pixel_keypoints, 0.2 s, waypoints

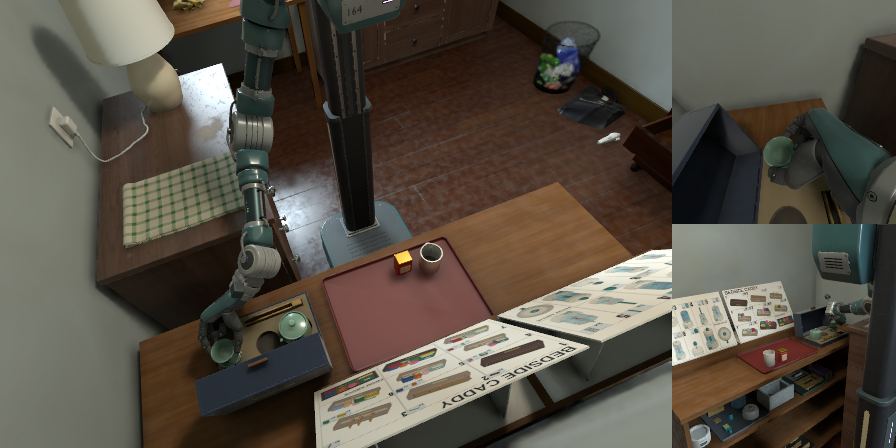R -259 283 842, 7 98 18, -99 6 9, 32, tips 15 14 124, 15 79 125, 7 44 69, -10 41 61, -22 40 55. Base. Camera 902, -11 -57 -81

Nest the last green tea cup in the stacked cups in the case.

R380610502395683503379683501t500504499i500495499m500500500r500500500l500500500 B500500500
